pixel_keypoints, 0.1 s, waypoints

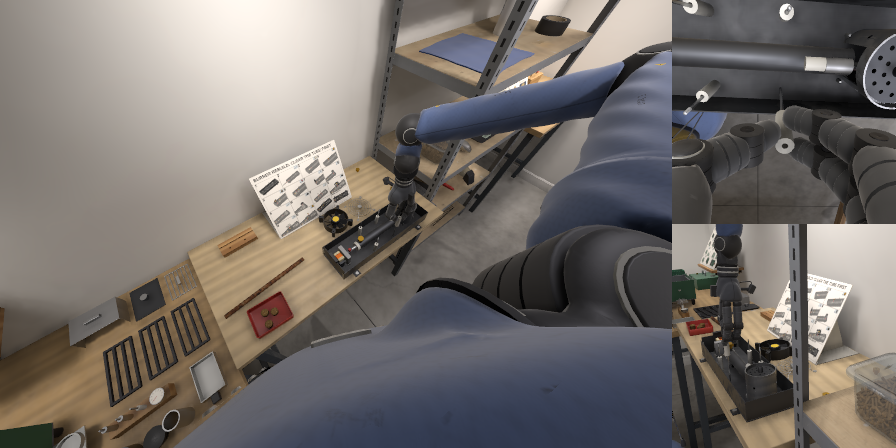R 249 -32 901, 11 62 78, 79 -52 30, 3, tips 0 -14 176, 15 8 176, -15 15 178. Base. Head -24 55. Camera 1725, 0 -57 -82

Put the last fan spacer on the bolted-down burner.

R563457508559489509561487505t500506498i500500500m500491497 E496498
